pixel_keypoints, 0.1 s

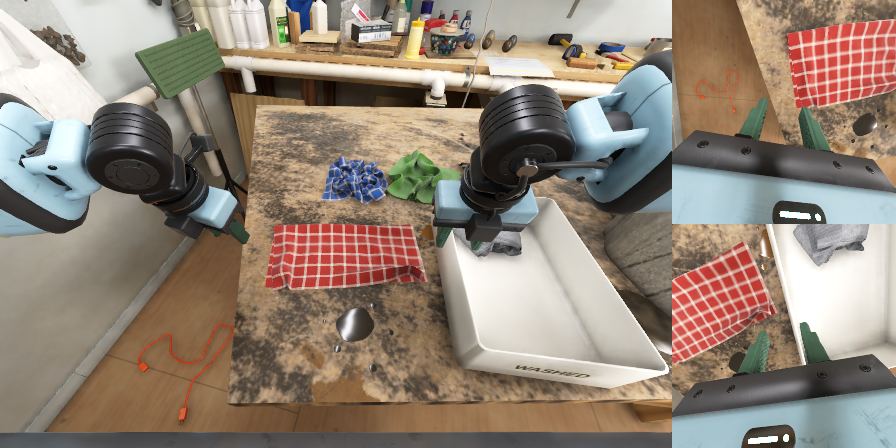R 202 27 418, 12 53 84, 98 7 -18, 44. L -189 15 451, 11 44 89, 94 25 -24, 44. Base. Head 0 47. Camera 483, 0 -68 -73

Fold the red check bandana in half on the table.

R678445466618515473660523474 L330429538390500520364483528 B500500500 E500501
